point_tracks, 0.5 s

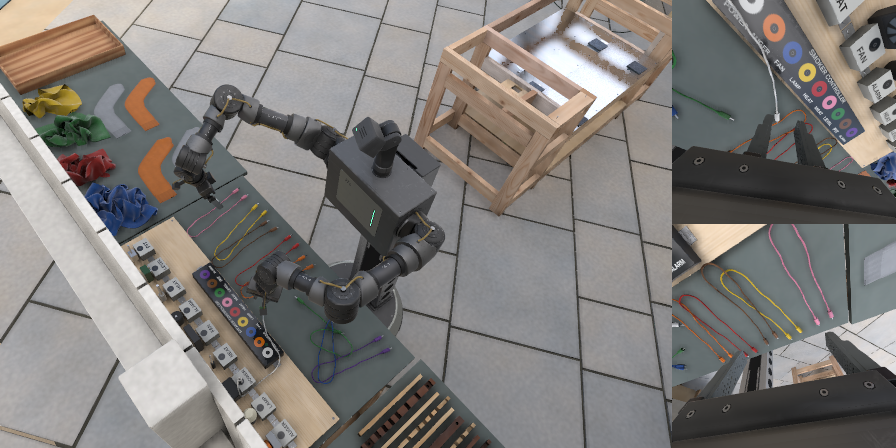R -465 -111 1838, 21 40 89, -49 -75 45, 110. L -261 259 1697, -24 42 87, -94 -34 -9, 30. Base. Camera 1745, 9 -56 -83
0: (198.0, 178.6, 1.731)
1: (219.2, 206.2, 1.809)
2: (206.4, 181.5, 1.867)
10: (264.5, 286.3, 1.592)
11: (253.9, 294.5, 1.695)
12: (267.5, 299.2, 1.700)
base: (0.000, 0.000, 0.000)

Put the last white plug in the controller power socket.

0: (198.1, 178.7, 1.730)
1: (219.2, 206.3, 1.808)
2: (206.4, 181.6, 1.866)
10: (262.7, 287.8, 1.705)
11: (256.1, 288.3, 1.819)
12: (269.6, 287.7, 1.826)
